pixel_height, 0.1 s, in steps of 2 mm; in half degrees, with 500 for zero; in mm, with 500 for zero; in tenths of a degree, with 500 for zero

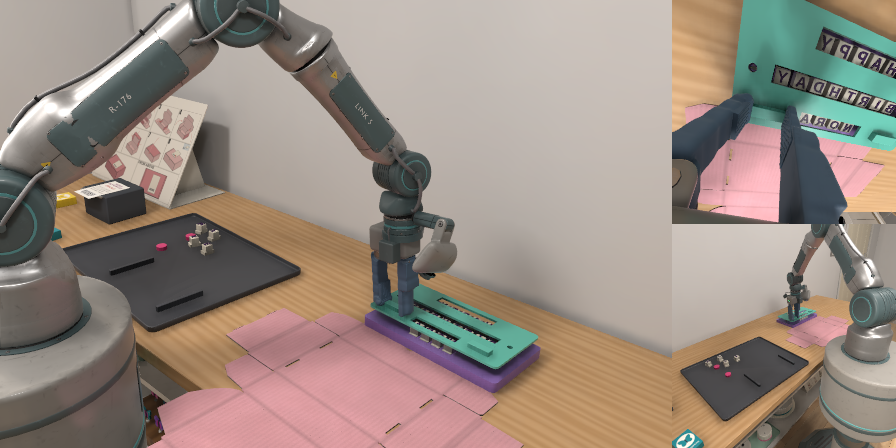R 131 554 954, 7 99 -8, 70 -10 -71, 39. Base. Camera 1371, 1 38 92, 100 -2 0

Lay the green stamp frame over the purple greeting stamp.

R402308407500500500461
